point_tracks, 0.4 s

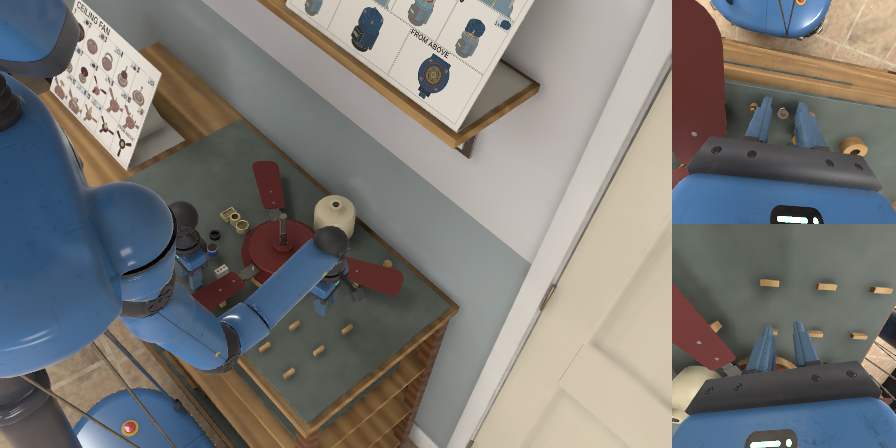R -24 182 1651, -6 63 77, -56 62 -55, 28. L -348 127 1737, -6 63 78, -66 -61 44, 34. Base. Camera 2284, 6 -63 -78
0: (327.1, 272.4, 1.558)
1: (330.3, 295.7, 1.664)
2: (318.4, 310.1, 1.638)
10: (184.8, 246.1, 1.644)
11: (183.5, 269.1, 1.749)
12: (196.4, 283.5, 1.725)
base: (0.000, 0.000, 0.000)

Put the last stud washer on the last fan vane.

0: (327.2, 272.4, 1.558)
1: (330.3, 295.7, 1.664)
2: (318.4, 310.1, 1.638)
10: (185.0, 246.7, 1.646)
11: (184.4, 270.3, 1.750)
12: (196.0, 283.4, 1.729)
